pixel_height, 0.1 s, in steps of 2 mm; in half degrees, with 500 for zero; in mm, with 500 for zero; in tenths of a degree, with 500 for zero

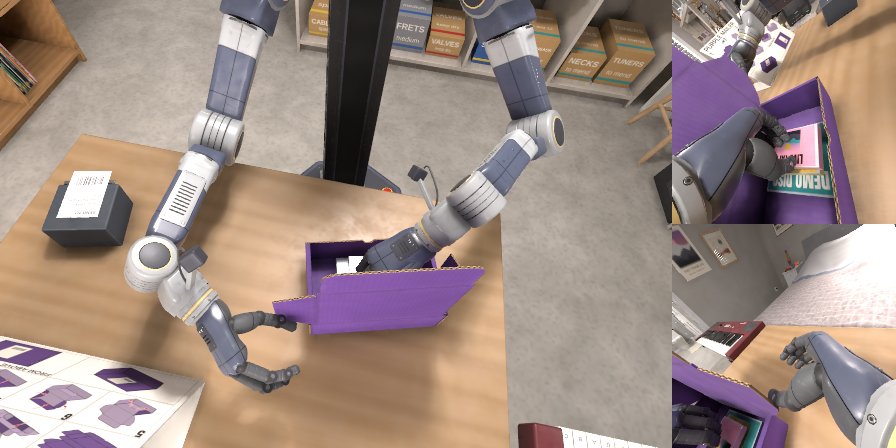R -41 585 119, 88 47 8, 8 0 -100, 50, tips 15 15 124, 21 79 125, 4 79 125, -13 79 122, -28 82 109. L 110 651 269, -12 99 -7, 89 14 44, 23, tips 15 -29 124, 21 -67 125, 4 -67 125, -13 -68 122, -27 -70 109. Base. Camera 1475, 5 86 50, 100 -5 0

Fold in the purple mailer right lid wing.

R287330445500500500499t500501500i500499500m500500500r500500500l500499500 L373277404500500500512t497513502l500500500 B500500500
